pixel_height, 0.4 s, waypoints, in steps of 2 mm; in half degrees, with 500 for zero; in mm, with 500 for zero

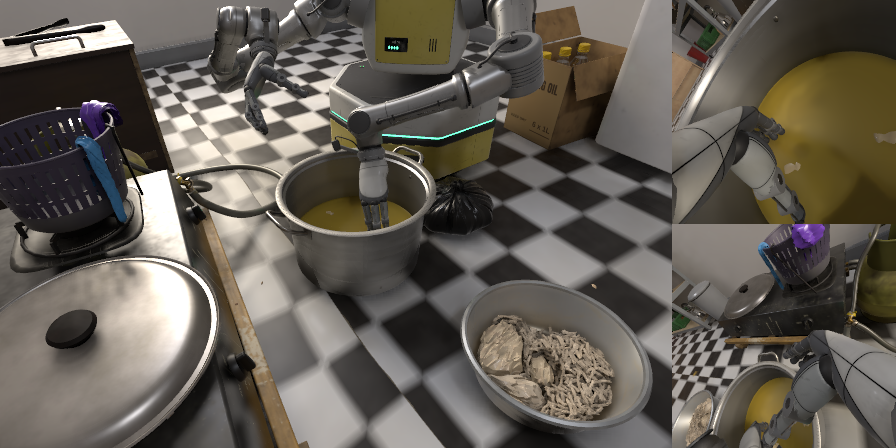R -141 376 919, 65 50 -57, -76 41 -51, 104, tips 9 -10 133, 25 112 135, 7 113 135, -11 113 131. L 66 647 855, 19 97 16, 7 -17 98, 104, tips 9 10 133, 25 -112 135, 7 -113 135, -11 -113 131. Camera 742, -3 61 79, 100 5 0

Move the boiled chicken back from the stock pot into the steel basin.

R282107183500500500500 L375232020500500500500t500500500m500500500
